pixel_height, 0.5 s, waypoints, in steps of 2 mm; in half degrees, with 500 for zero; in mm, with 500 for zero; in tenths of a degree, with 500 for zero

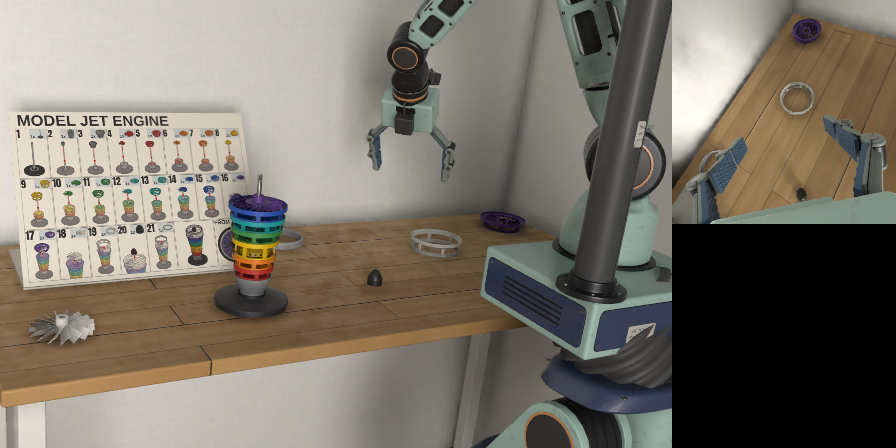R 181 349 1525, 16 87 47, 95 0 -32, 124. Base. Camera 1300, 3 30 95, 100 -10 0

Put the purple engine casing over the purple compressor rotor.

R462180452501524500500 B500500500
